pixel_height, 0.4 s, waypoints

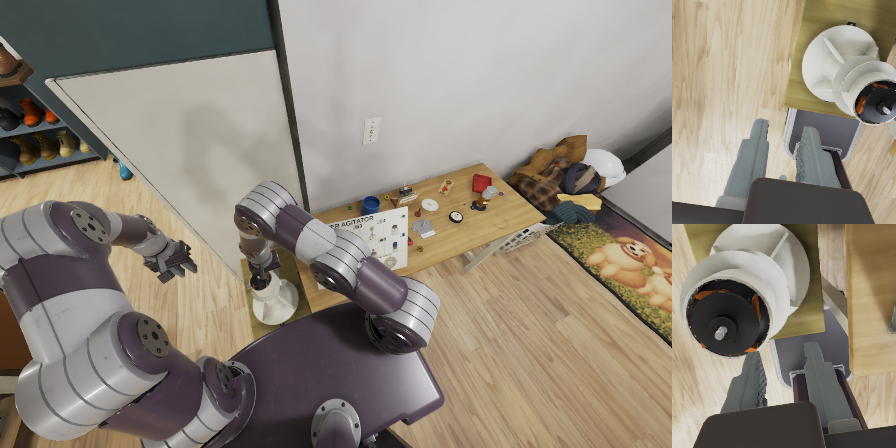R -241 791 326, -1 100 1, 92 1 39, 32. L -463 657 283, 0 100 0, 93 0 37, 26. Base. Camera 955, 0 82 57, 100 0 0

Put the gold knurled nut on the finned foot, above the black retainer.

R270273164500500499500 L186269298
